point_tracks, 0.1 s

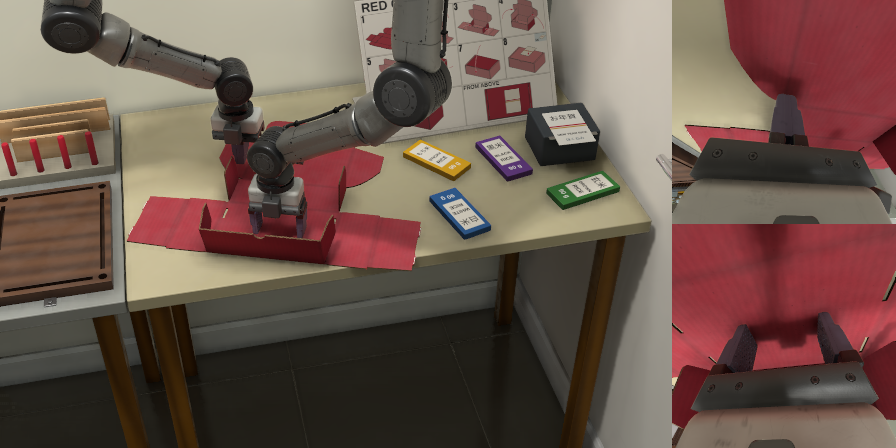R -108 3 1873, 3 77 64, 98 10 -17, 76. L -193 -143 1999, 4 76 64, 98 9 -17, 0. Base. Camera 1216, -3 -77 -64
0: (273.9, 174.7, 1.796)
1: (254.3, 222.1, 1.881)
2: (302.9, 227.0, 1.865)
10: (234.3, 103.9, 1.921)
11: (245.3, 153.6, 1.997)
12: (235.9, 152.9, 2.000)
base: (0.000, 0.000, 0.000)

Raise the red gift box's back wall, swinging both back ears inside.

0: (274.6, 178.9, 1.802)
1: (254.8, 226.0, 1.887)
2: (303.3, 231.0, 1.871)
10: (233.6, 103.8, 1.921)
11: (244.6, 153.6, 1.997)
12: (235.1, 152.8, 2.000)
